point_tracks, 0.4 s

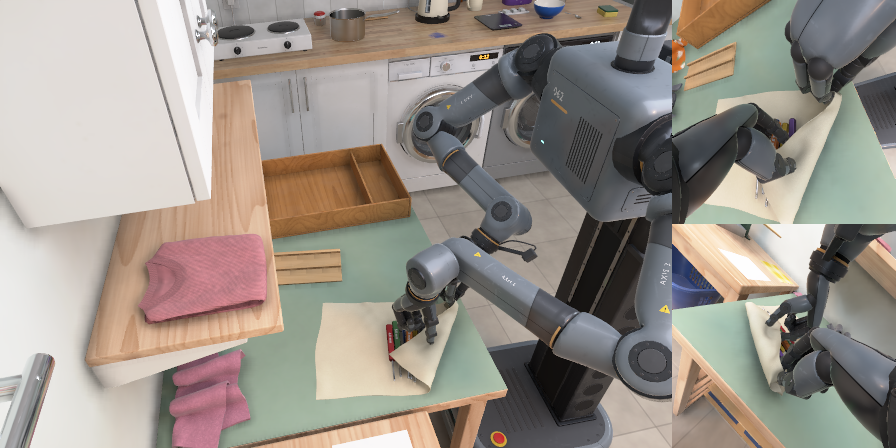R 267 168 1064, -5 79 60, -90 22 -37, 0, tips 17 48 120, 24 57 125, 6 51 122, -14 43 57. L 189 236 1004, 28 91 31, 47 15 -87, 5, tips 17 -31 124, 25 -61 125, 6 -44 75, -13 -40 67. Base. Camera 1699, -5 -77 -64
0: (464.3, 257.3, 0.991)
1: (456.5, 295.9, 1.068)
2: (449.3, 298.4, 1.060)
3: (0.017, 0.048, 0.120)
4: (0.024, 0.057, 0.125)
5: (0.006, 0.051, 0.122)
6: (-0.014, 0.043, 0.057)
10: (410.9, 284.6, 0.968)
11: (427.3, 335.6, 0.993)
12: (419.8, 331.3, 1.016)
13: (0.017, -0.031, 0.124)
14: (0.025, -0.061, 0.125)
15: (0.006, -0.044, 0.075)
16: (-0.013, -0.040, 0.067)
base: (0.000, 0.000, 0.000)

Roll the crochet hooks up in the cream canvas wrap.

3: (0.020, 0.063, 0.113)
4: (0.023, 0.044, 0.120)
5: (0.006, 0.046, 0.119)
6: (-0.013, 0.043, 0.057)
10: (409.0, 283.9, 0.972)
11: (424.6, 334.2, 1.001)
12: (418.8, 330.9, 1.018)
13: (0.018, -0.045, 0.120)
14: (0.024, -0.046, 0.120)
15: (0.006, -0.044, 0.072)
16: (-0.013, -0.040, 0.065)
